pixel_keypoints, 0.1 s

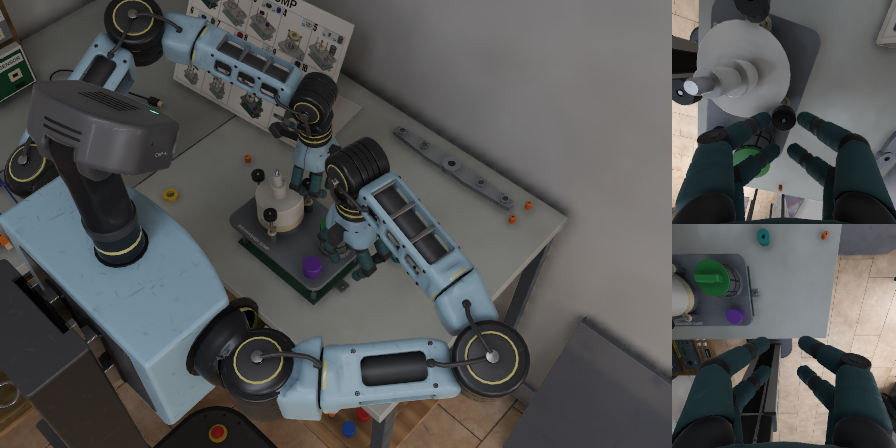R 29 55 1163, 0 59 81, 73 55 -41, 29, tips 18 -22 131, 19 23 131, -19 23 131, -19 -23 131. L -36 -73 1371, 0 60 80, 46 -71 53, 26, tips 20 21 130, 19 -21 131, -19 -12 127, -19 12 127. Base. Camera 1230, 0 -59 -81

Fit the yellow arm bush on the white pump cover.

R519482500505536501529564499t500500500i500500500m500500500r500500500 L479375499487427500473455498t499501500i500500500m500491504r500510504 B500500500
